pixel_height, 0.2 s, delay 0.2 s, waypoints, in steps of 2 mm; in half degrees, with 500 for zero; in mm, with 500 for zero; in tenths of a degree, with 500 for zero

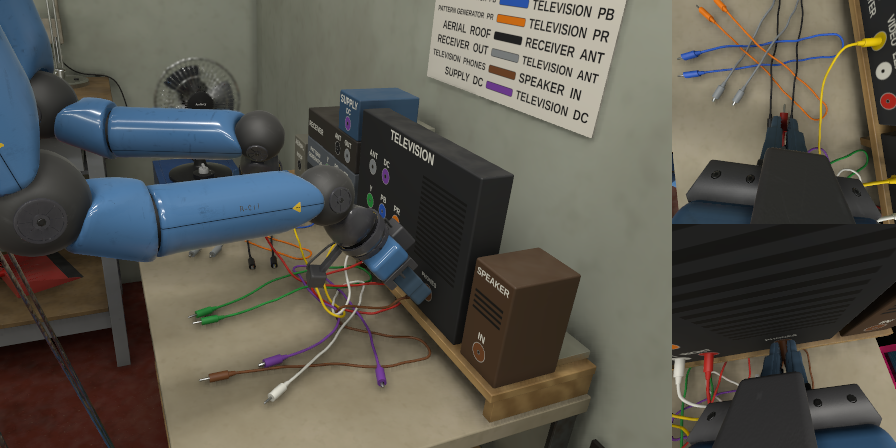R 138 429 696, 63 74 25, 37 0 -93, 11. L -112 440 918, -4 88 48, 100 0 8, 10. Base. Camera 1308, 2 43 90, 100 -5 0

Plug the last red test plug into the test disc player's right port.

R417287440501500499489 L276209441506567498490 B500500500
